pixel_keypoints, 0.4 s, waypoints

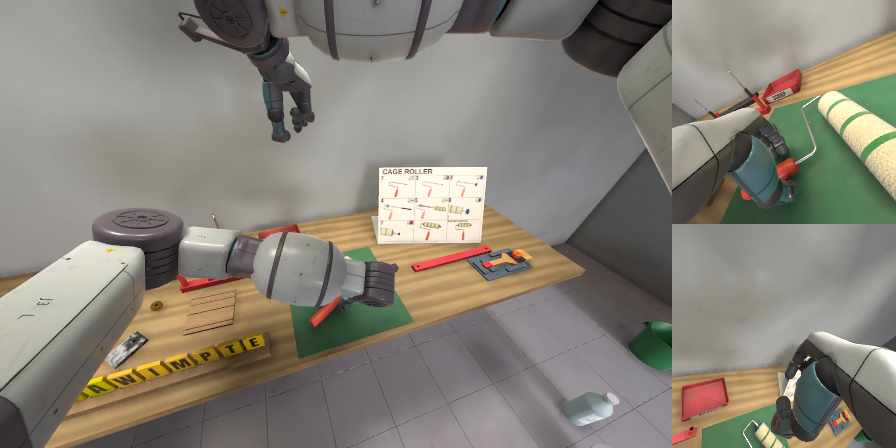R -94 -197 504, -1 73 68, 40 -62 67, 18, tips 24 31 134, 26 85 135, 9 55 93. L -6 236 698, -8 76 65, 77 46 -44, 46, tips 21 -24 153, 30 -91 154, 6 -91 154. Base. Camera 1451, 0 -79 -62

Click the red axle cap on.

R450274500t500500500i500500500m500500500 L500573490504617494490600488t500499500i500500500m500500500 B500500500
